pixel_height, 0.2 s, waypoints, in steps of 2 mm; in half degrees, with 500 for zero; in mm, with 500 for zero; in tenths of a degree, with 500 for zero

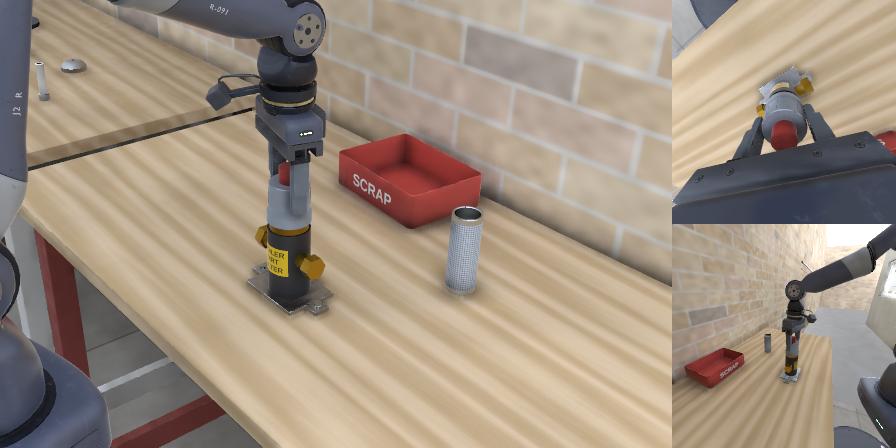R -51 510 991, 0 100 0, -43 0 90, 56. Base. Camera 1509, 1 49 87, 100 -2 0

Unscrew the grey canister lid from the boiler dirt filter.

R288190501501497500490 B500500500
